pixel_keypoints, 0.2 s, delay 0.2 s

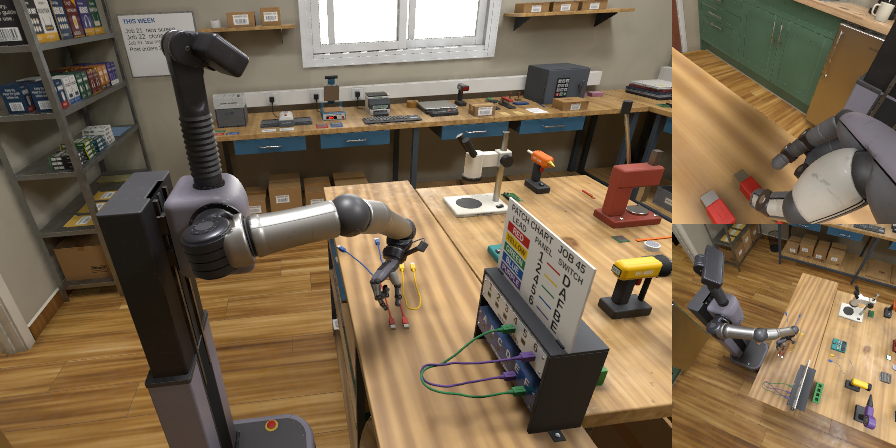R 141 205 1053, 26 96 -8, -92 22 -34, 12, tips 12 22 105, 13 56 105, 5 37 62, -8 34 55. Base. Camera 737, -4 -88 -47

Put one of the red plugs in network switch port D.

R540557512556622510547626513t500500500i500500500m500500499r500500500 B500500500
